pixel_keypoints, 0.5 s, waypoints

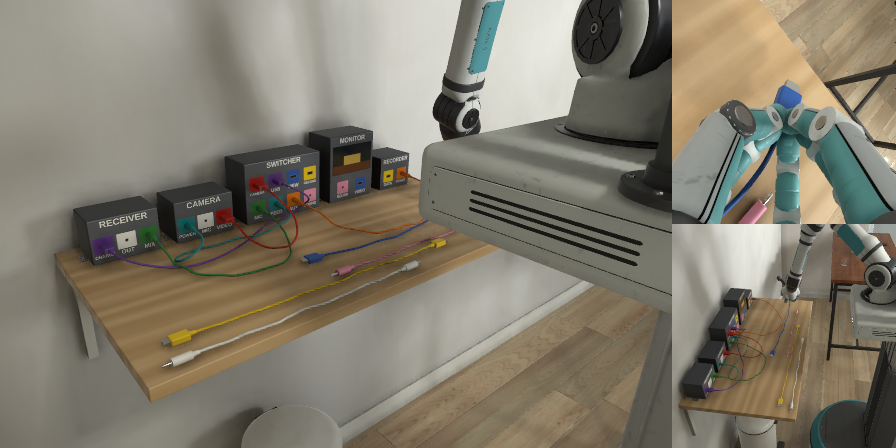R 315 -88 1166, 35 51 79, 66 46 -59, 5, tips 0 -9 146, 5 0 145, 7 10 148, -3 11 144, -9 -3 144. Base. Camera 1336, 1 -93 -38

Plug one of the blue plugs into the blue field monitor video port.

R621391495618433501631442499t500521486i475507479m481473475r511479483l523508482
